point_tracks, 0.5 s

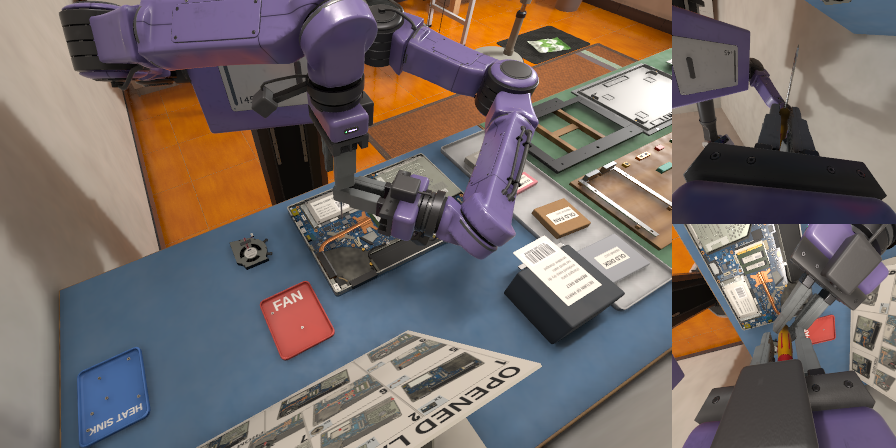R 5 -80 526, 4 62 79, 37 72 -59, 32. L 13 -56 551, -92 -29 28, -40 73 -55, 15. Base. Camera 1390, -4 -62 -78
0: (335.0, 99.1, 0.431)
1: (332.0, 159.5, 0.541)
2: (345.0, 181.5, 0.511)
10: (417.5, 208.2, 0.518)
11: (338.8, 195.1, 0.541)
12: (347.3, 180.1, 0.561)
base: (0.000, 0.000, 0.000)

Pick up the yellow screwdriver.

0: (335.0, 99.9, 0.432)
1: (335.9, 166.4, 0.533)
2: (340.9, 175.0, 0.521)
10: (417.5, 208.2, 0.518)
11: (340.7, 191.7, 0.545)
12: (345.5, 183.1, 0.557)
